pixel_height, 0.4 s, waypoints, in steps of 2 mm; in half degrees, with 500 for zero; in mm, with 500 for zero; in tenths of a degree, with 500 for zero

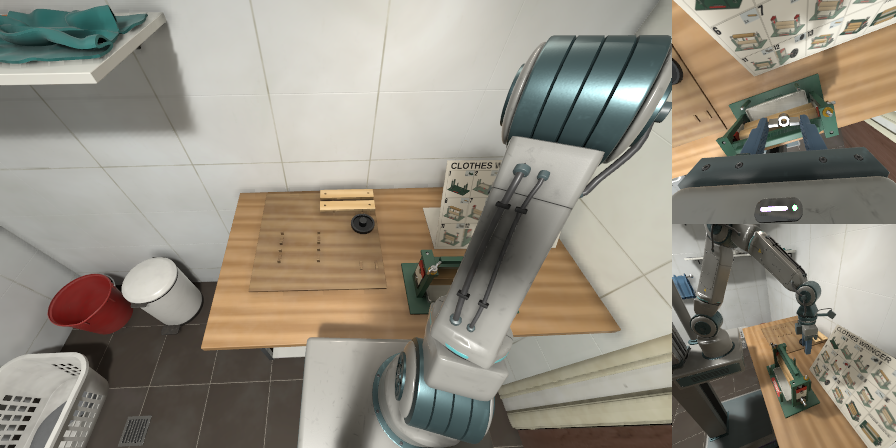R 420 542 438, -1 100 0, 97 1 -24, 45. Base. Camera 1567, 0 78 62, 100 0 0

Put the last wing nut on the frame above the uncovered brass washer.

R529236505500502499490 B500500500
